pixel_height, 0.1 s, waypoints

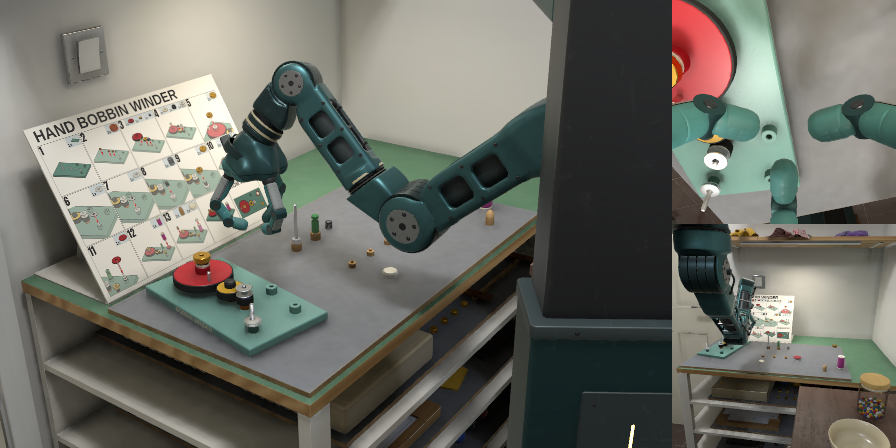R -133 556 1242, 1 100 -2, 100 -1 7, 34, tips 0 -26 136, 22 13 136, -22 13 136. Base. Camera 664, -1 40 91, 100 2 0

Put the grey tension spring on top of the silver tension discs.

R272204116501506501501t500500499i500500500m500500499 B500500500
